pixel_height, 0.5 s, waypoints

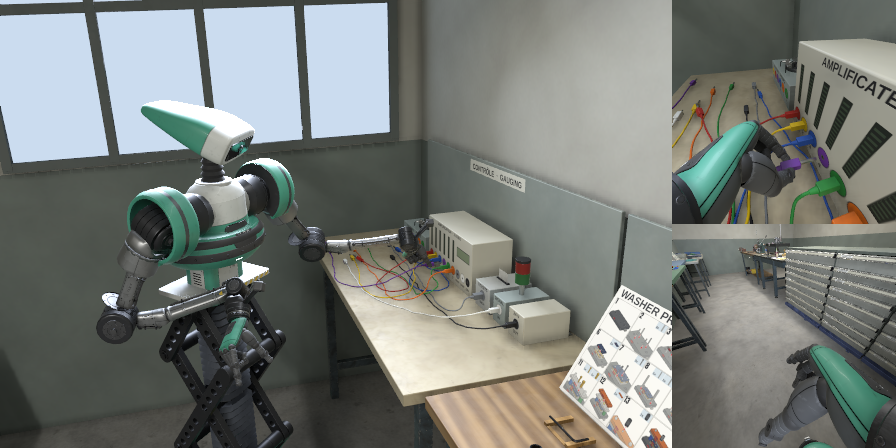R -242 759 1231, 50 80 -32, -55 1 -84, 72, tips 15 -12 123, 15 106 124, 6 43 74, -10 40 66, -22 39 60. L 310 792 1981, 57 81 15, 26 0 -97, 2, tips 15 -34 124, 16 -57 125, 7 -46 63, -10 -42 56, -22 -42 51. Base. Camera 850, -1 30 95, 100 5 0

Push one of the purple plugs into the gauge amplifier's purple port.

R253369091500500500499t500500500i500500500m500500500r500500500l500500500 L430262058500500501498t503476490i505524489m500500500r500500501l500500500 B500500500
